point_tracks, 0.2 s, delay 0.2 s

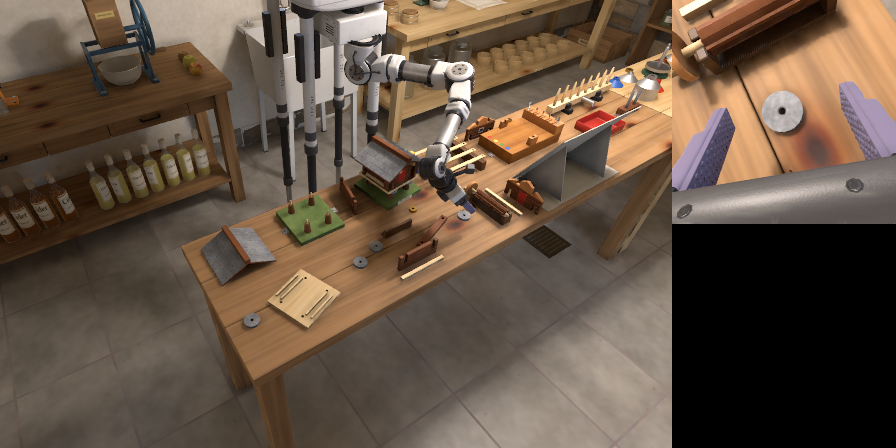R 427 -74 1481, 63 41 66, 29 66 -69, 80. Base. Camera 1873, 0 -72 -69
0: (447.0, 183.5, 1.402)
1: (456.6, 191.3, 1.516)
2: (471.5, 210.2, 1.446)
base: (0.000, 0.000, 0.000)

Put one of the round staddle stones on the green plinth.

0: (448.0, 189.3, 1.437)
1: (458.8, 198.4, 1.543)
2: (470.4, 213.3, 1.488)
